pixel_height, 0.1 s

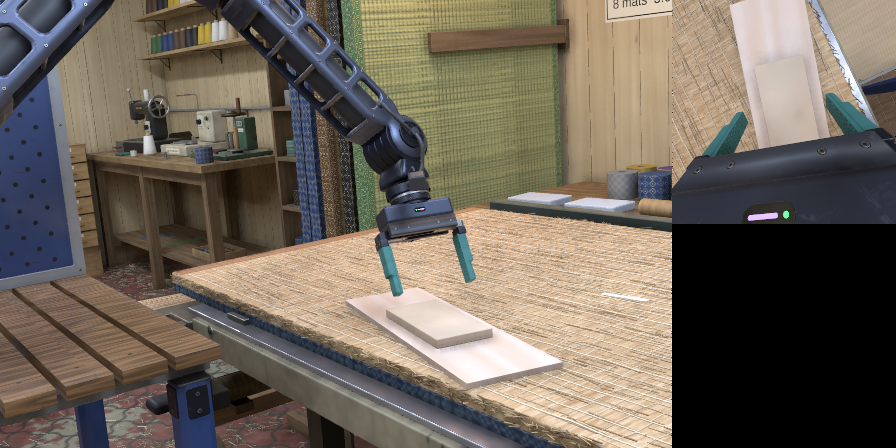R 120 314 1172, 16 88 -44, -94 1 -34, 110. Camera 435, -2 18 98, 100 9 0

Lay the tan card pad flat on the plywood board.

R430250168500500500500
